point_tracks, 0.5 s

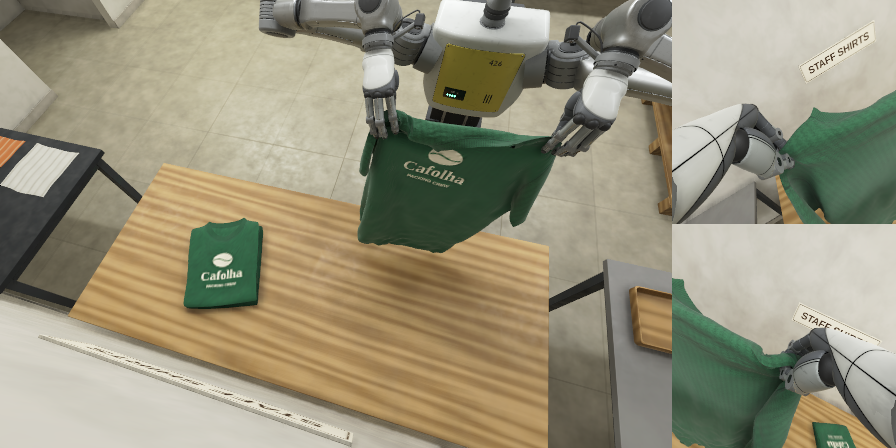R 127 -238 767, 26 65 72, -23 76 -61, 3, tips 23 70 123, 29 81 136, 7 97 135, -12 97 132. L 440 -156 675, -15 58 80, 33 -73 59, 0, tips 18 -45 134, 27 -55 136, 6 -52 136, -11 -51 132. Base. Camera 1220, -6 -45 -89
0: (381.9, 68.3, 0.681)
1: (390.7, 116.8, 0.774)
2: (389.4, 122.4, 0.760)
3: (0.023, 0.070, 0.123)
4: (0.029, 0.081, 0.136)
5: (0.007, 0.097, 0.135)
6: (-0.012, 0.097, 0.132)
10: (598.7, 92.7, 0.579)
11: (552.2, 142.8, 0.681)
12: (552.7, 148.7, 0.669)
13: (0.018, -0.045, 0.134)
14: (0.027, -0.055, 0.136)
15: (0.006, -0.052, 0.136)
16: (-0.011, -0.051, 0.132)
base: (0.000, 0.000, 0.000)

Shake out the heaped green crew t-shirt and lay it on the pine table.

0: (384.2, 41.3, 0.629)
1: (393.4, 96.9, 0.721)
2: (392.1, 101.9, 0.709)
3: (0.026, 0.085, 0.110)
4: (0.025, 0.064, 0.132)
5: (0.007, 0.096, 0.135)
6: (-0.012, 0.096, 0.132)
10: (622.9, 62.9, 0.527)
11: (568.6, 121.9, 0.629)
12: (569.5, 127.9, 0.617)
13: (0.023, -0.086, 0.110)
14: (0.018, -0.029, 0.123)
15: (0.005, -0.040, 0.128)
16: (-0.011, -0.052, 0.132)
